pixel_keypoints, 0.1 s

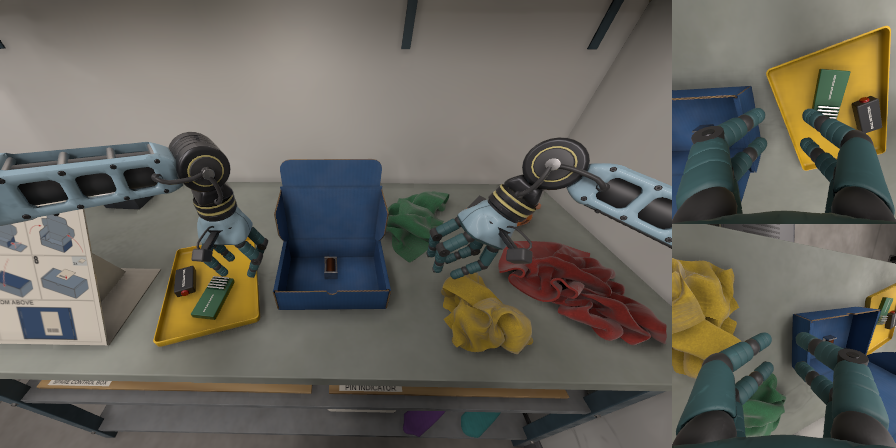R 203 71 472, -43 69 58, -90 -32 -29, 24, tips 18 -20 131, 19 20 131, -19 20 131, -19 -20 131. L -190 78 501, 1 75 66, -100 -3 5, 38, tips 18 27 131, 19 -27 131, -19 -27 131, -19 27 131. Base. Camera 1328, 0 -76 -65

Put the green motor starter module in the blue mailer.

R658487500615559498599551501t500501500i500501500m500500500r500500500 L340506481353573484378576480i500500500m500499500r500500500 B500500500
